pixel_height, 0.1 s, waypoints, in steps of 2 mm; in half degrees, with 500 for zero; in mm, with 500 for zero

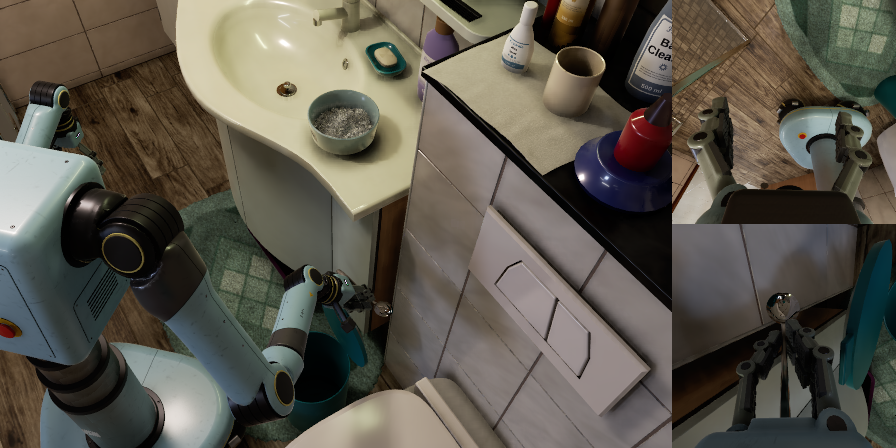R 77 1307 736, 63 73 25, -67 68 -30, 5. L -657 1198 1056, -2 100 -7, 97 0 -23, 104. Camera 1827, 0 81 59, 100 0 0

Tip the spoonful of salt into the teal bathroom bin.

R372298241493498509495 L079168314500500500500
